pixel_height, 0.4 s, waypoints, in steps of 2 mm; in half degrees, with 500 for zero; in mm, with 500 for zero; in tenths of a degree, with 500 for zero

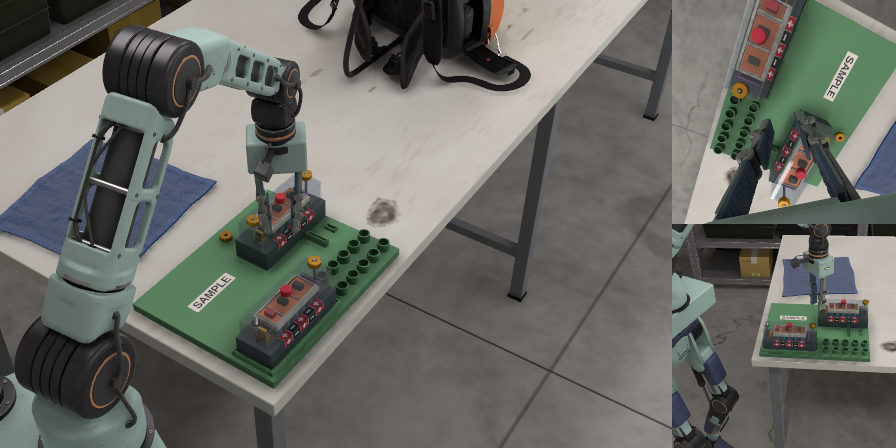R -95 1045 1205, 1 100 0, -100 1 -7, 33. Base. Camera 2066, 0 66 75, 100 0 0

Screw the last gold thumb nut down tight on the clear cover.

R240196507501448501500 B500500500
